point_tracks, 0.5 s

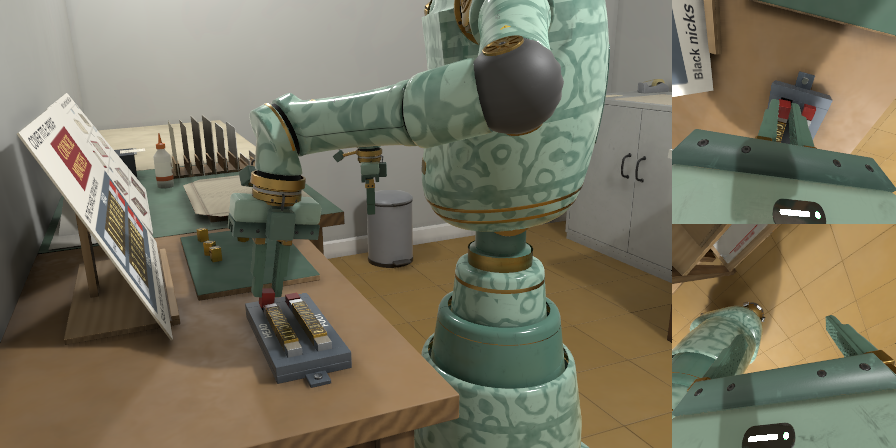R 95 -54 1649, 5 96 28, 4 -29 96, 110. L -92 83 805, -12 96 24, 94 4 34, 16. Base. Camera 1181, -5 -95 -29
0: (368.5, 159.8, 1.615)
1: (370.2, 209.4, 1.586)
2: (369.5, 197.3, 1.711)
10: (275.4, 197.8, 0.776)
11: (279.3, 285.5, 0.811)
12: (253.0, 285.4, 0.799)
base: (0.000, 0.000, 0.000)

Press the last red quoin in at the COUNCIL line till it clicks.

0: (368.5, 159.8, 1.615)
1: (370.2, 209.5, 1.587)
2: (369.5, 197.3, 1.711)
10: (271.6, 203.6, 0.777)
11: (275.3, 290.6, 0.810)
12: (260.6, 291.4, 0.804)
